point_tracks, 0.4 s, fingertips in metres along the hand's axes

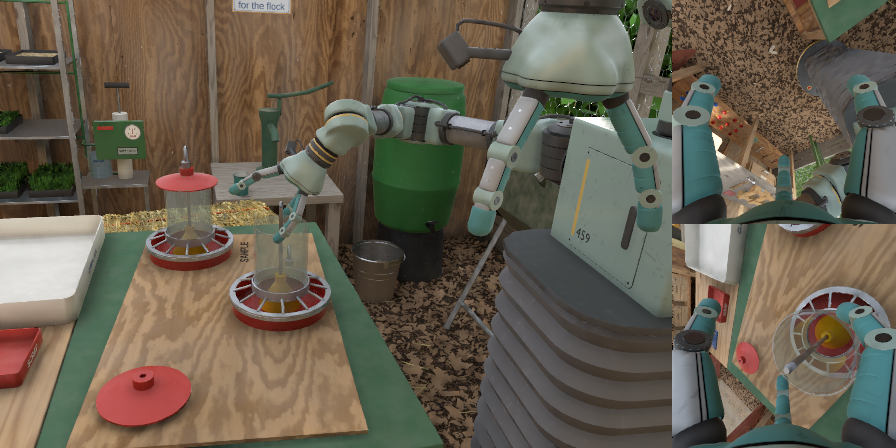R -133 -19 1100, -65 70 29, 76 60 23, 133, tips 0 -82 147, 63 34 146, -62 33 146. L 175 -21 470, -4 93 38, -15 -38 91, 142, tips 0 82 147, 71 -41 147, -71 -41 147. Base. Camera 616, 5 -93 -37
0: (306.0, 169.0, 1.064)
1: (236.9, 189.5, 1.082)
2: (298.0, 236.3, 1.117)
3 thumb: (0.000, -0.082, 0.147)
4 index: (0.063, 0.034, 0.146)
5 middle: (-0.062, 0.033, 0.146)
10: (569.6, 51.2, 0.425)
11: (500.3, 170.5, 0.544)
12: (596.7, 236.6, 0.396)
13 thumb: (0.000, 0.082, 0.147)
14 index: (0.071, -0.041, 0.147)
15 middle: (-0.071, -0.041, 0.147)
base: (0.000, 0.000, 0.000)

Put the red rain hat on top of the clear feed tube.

0: (306.8, 133.6, 1.039)
1: (234.1, 153.6, 1.055)
2: (300.1, 205.5, 1.093)
4 index: (0.072, 0.041, 0.147)
5 middle: (-0.072, 0.040, 0.147)
10: (570.4, 51.1, 0.425)
11: (500.7, 170.3, 0.544)
12: (597.2, 236.7, 0.396)
